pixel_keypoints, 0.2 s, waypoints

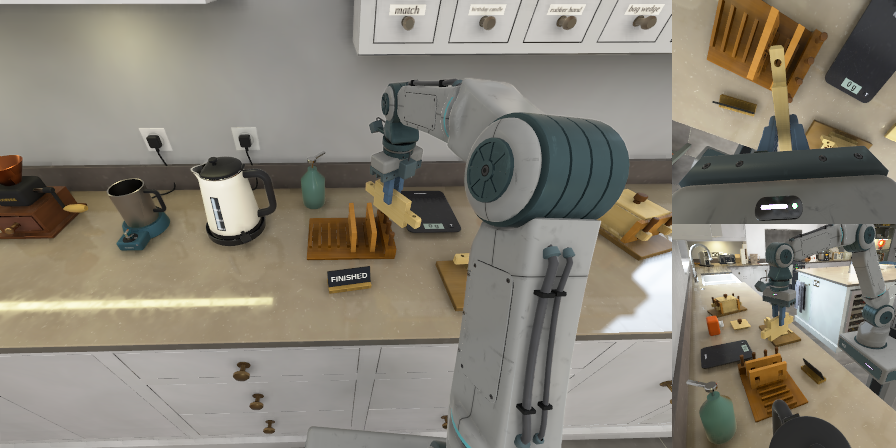R 135 -65 709, 2 75 66, 84 -38 39, 15. Base. Camera 622, 0 -76 -65

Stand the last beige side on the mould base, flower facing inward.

R590398457578470465583464461 B500500500
